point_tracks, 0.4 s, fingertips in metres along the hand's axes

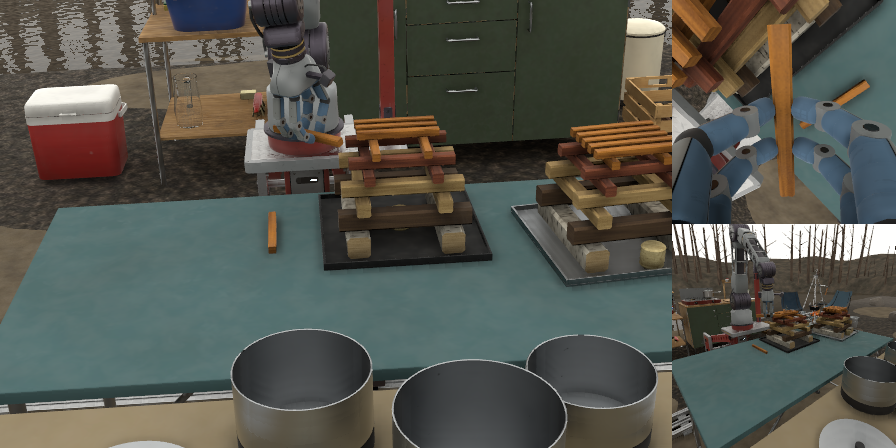R -54 -170 1734, 17 79 58, -58 56 -59, 10, tips 18 -13 146, 18 13 146, -18 14 146, -18 -12 146. Base. Camera 820, -4 -90 -44
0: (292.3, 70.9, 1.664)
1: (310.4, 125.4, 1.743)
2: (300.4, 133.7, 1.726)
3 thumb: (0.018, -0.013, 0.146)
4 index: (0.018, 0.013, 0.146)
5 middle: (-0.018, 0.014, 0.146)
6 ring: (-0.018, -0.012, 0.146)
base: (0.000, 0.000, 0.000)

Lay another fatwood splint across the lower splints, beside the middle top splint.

0: (331.3, 60.0, 1.632)
1: (343.1, 113.3, 1.718)
2: (339.5, 120.0, 1.705)
3 thumb: (0.018, -0.004, 0.142)
4 index: (0.018, -0.002, 0.139)
5 middle: (-0.018, -0.001, 0.139)
6 ring: (-0.018, 0.003, 0.140)
